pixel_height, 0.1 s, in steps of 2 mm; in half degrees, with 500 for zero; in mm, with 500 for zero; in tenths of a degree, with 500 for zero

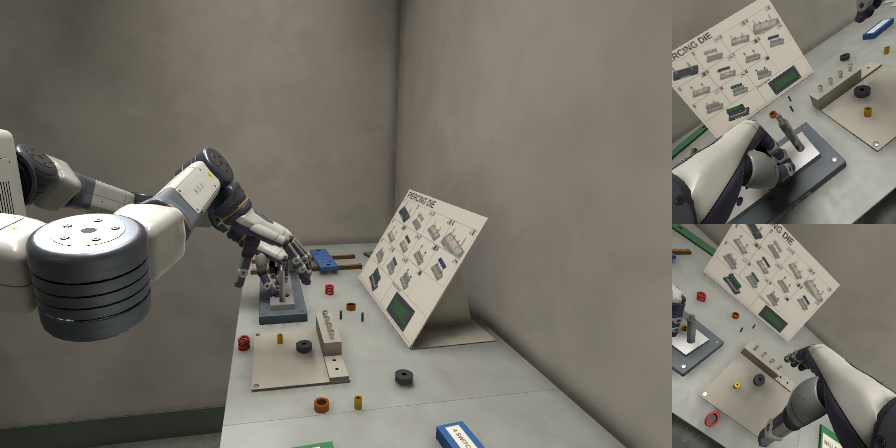R -118 266 731, 1 100 0, 97 -1 25, 96, tips 15 -12 123, 21 106 124, 4 106 125, -13 107 122, -28 104 102. L -149 379 954, 7 98 -20, -100 7 -1, 0, tips 18 -42 123, 16 -53 126, 6 -43 66, -10 -40 58, -21 -40 53. Base. Camera 1209, 0 22 98, 100 0 0

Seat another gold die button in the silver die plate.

R273278471500500500500t500500500i500500500r500500500l500500500 L274299405500500503500t497493498i502512496m500499498r500500499l500499498
